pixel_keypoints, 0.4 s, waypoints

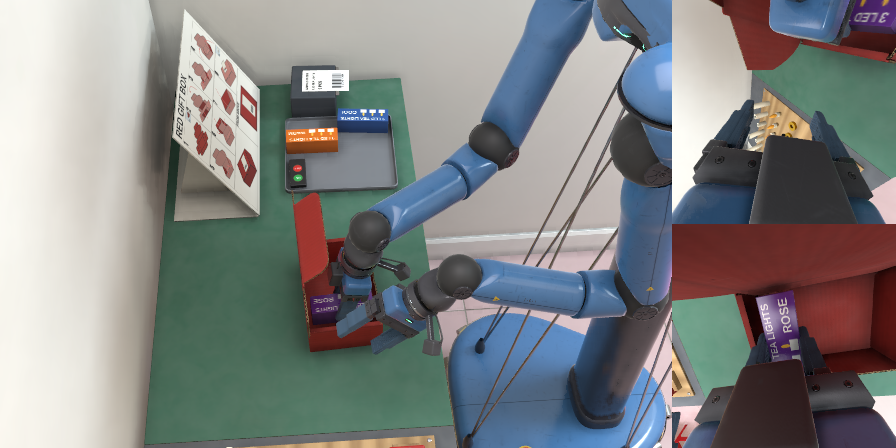R 12 158 1745, -21 65 73, -12 -76 64, 41. L 45 201 1585, -72 51 47, 68 40 61, 82. Base. Camera 1529, -3 -64 -77

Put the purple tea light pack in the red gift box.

R520583521507653521504619518 L575620500 B500500500
